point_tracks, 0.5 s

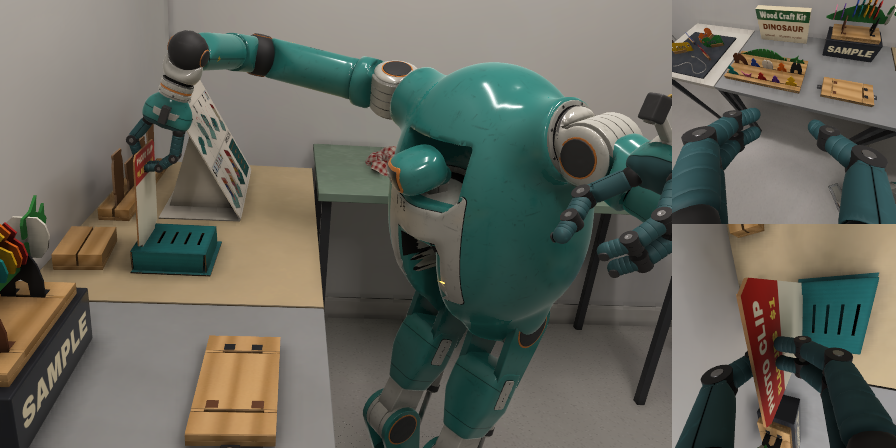R -358 -110 1137, -39 86 31, 92 35 18, 0, tips 0 -17 145, 12 -2 138, -12 -2 138. L 247 18 570, -75 66 -5, -32 -29 90, 53, tips 0 36 145, 12 -34 147, -12 -34 146. Base. Camera 528, 7 -93 -37
0: (168.4, 108.6, 1.100)
1: (144.3, 164.2, 1.135)
2: (154.4, 168.1, 1.139)
3: (0.000, -0.017, 0.145)
4: (0.012, -0.002, 0.138)
5: (-0.012, -0.002, 0.138)
10: (679.7, 160.2, 0.576)
11: (565.0, 229.9, 0.602)
12: (618.2, 254.0, 0.537)
13: (0.000, 0.036, 0.145)
14: (0.012, -0.034, 0.147)
15: (-0.012, -0.034, 0.146)
base: (0.000, 0.000, 0.000)

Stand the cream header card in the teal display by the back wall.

0: (168.5, 109.0, 1.100)
1: (140.3, 163.1, 1.134)
2: (158.5, 170.0, 1.140)
3: (0.000, -0.025, 0.145)
4: (0.012, 0.010, 0.145)
5: (-0.012, 0.010, 0.145)
10: (679.7, 160.1, 0.575)
11: (564.9, 229.9, 0.602)
12: (618.2, 254.1, 0.537)
